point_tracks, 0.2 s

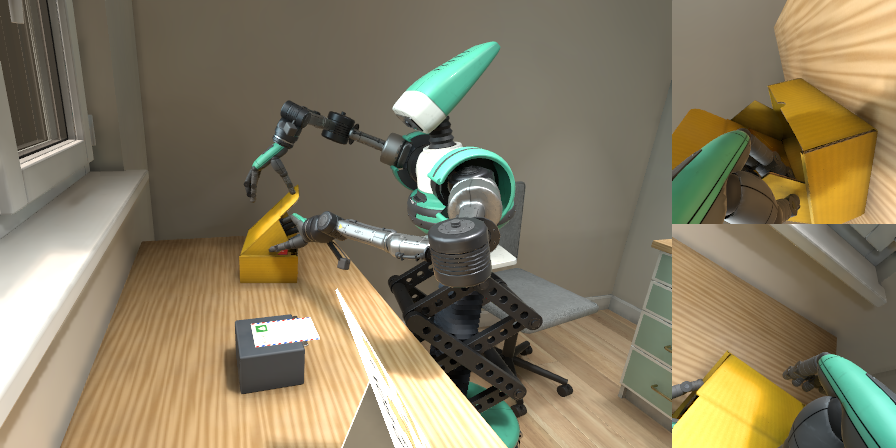R -174 -83 1126, 17 93 32, -98 19 -3, 94, tips 15 -8 124, 21 101 126, 4 101 125, -12 101 122, -28 101 104. L -160 59 1082, -89 39 23, -10 33 -94, 3, tips 16 -33 124, 22 -50 125, 4 -51 122, -11 -51 120, -25 -58 109. Base. Camera 495, 5 -95 -31
0: (261.5, 149.4, 1.087)
1: (291.8, 189.0, 1.128)
2: (250.7, 196.7, 1.124)
3: (0.015, -0.008, 0.124)
4: (0.021, 0.101, 0.126)
5: (0.004, 0.101, 0.125)
6: (-0.012, 0.101, 0.122)
7: (-0.028, 0.101, 0.104)
10: (314.4, 227.9, 1.054)
11: (273.1, 247.1, 1.071)
12: (275.2, 243.8, 1.092)
13: (0.016, -0.033, 0.124)
14: (0.022, -0.050, 0.125)
15: (0.004, -0.051, 0.122)
16: (-0.011, -0.051, 0.120)
17: (-0.025, -0.058, 0.109)
base: (0.000, 0.000, 0.000)

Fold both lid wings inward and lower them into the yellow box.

0: (261.7, 149.4, 1.088)
1: (291.9, 189.1, 1.128)
2: (250.9, 196.7, 1.124)
3: (0.015, -0.007, 0.124)
5: (0.004, 0.102, 0.125)
6: (-0.012, 0.102, 0.122)
10: (314.4, 228.2, 1.054)
11: (272.3, 248.3, 1.064)
12: (275.8, 242.9, 1.099)
13: (0.016, -0.025, 0.124)
14: (0.022, -0.065, 0.126)
15: (0.004, -0.061, 0.123)
16: (-0.011, -0.063, 0.121)
17: (-0.027, -0.069, 0.109)
